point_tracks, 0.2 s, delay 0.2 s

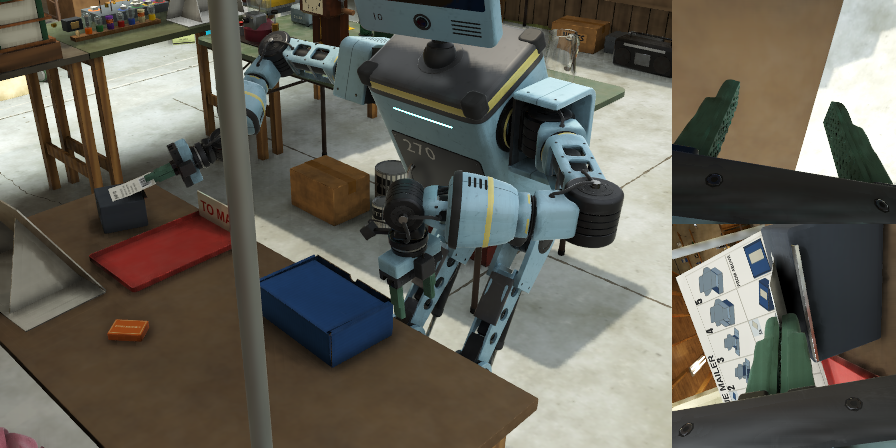R -471 -114 2010, -88 43 -17, 28 79 55, 0. L 144 141 1449, 13 83 54, 76 -44 49, 65. Base. Camera 956, -2 -88 -48
0: (192.5, 158.2, 2.030)
1: (147.6, 174.8, 2.004)
2: (150.8, 181.2, 2.015)
10: (408.3, 246.6, 1.384)
11: (429.8, 288.8, 1.470)
12: (396.8, 311.4, 1.428)
base: (0.000, 0.000, 0.000)

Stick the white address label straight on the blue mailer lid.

0: (199.6, 137.8, 2.013)
1: (154.4, 154.4, 1.986)
2: (157.7, 161.0, 1.997)
10: (408.3, 246.8, 1.384)
11: (429.8, 289.0, 1.470)
12: (396.8, 311.5, 1.428)
